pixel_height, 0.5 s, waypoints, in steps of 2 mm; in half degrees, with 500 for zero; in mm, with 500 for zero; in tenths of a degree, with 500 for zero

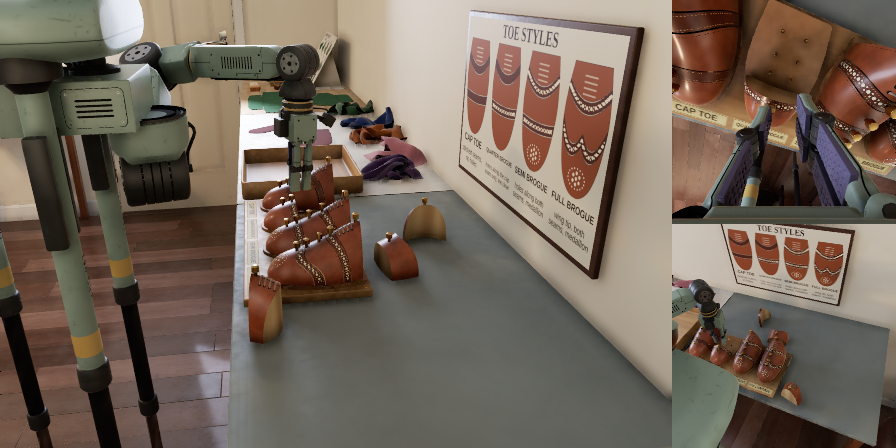R -90 384 1158, -5 100 -1, 47 2 -88, 26. Base. Camera 1312, -1 39 92, 100 1 0

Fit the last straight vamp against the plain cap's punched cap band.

R343173485501512495500 B500500500
